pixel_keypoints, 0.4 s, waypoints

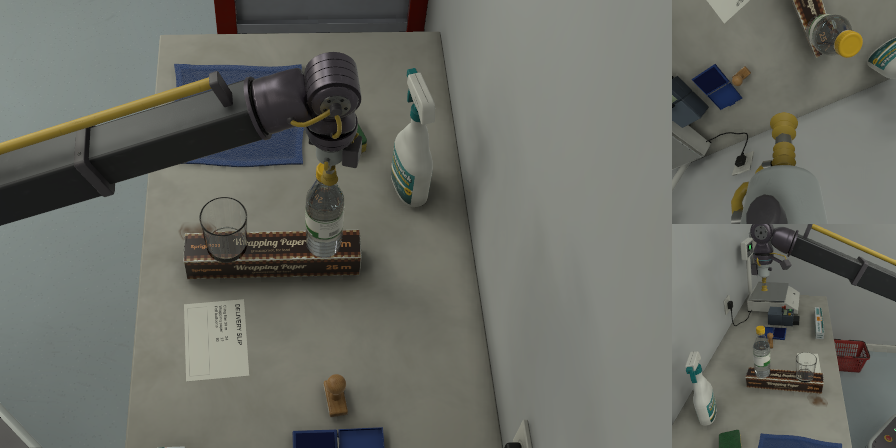R -9 -64 1357, -3 57 82, 22 -80 56, 40. Camera 1457, 3 -57 -82

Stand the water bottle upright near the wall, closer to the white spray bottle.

R493323528493429526490382526
